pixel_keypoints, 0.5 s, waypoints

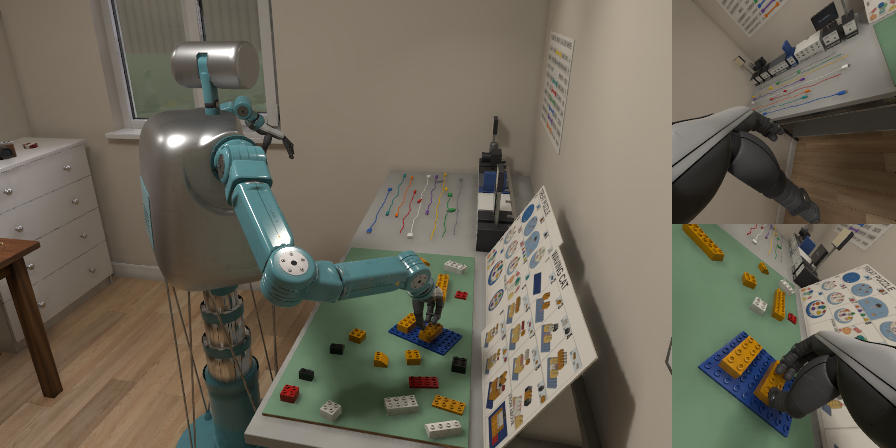R 222 245 1262, 3 92 38, 64 -32 70, 21, tips 16 33 121, 23 69 124, 6 70 123. L -221 -246 1912, 3 92 39, -90 19 -38, 96, tips 15 12 123, 21 -106 124, 4 -106 125. Base. Camera 781, -3 -92 -39

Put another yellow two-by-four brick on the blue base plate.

R588586496579658490593641502t499485503i501507502m500505502 L438353500 B500500500
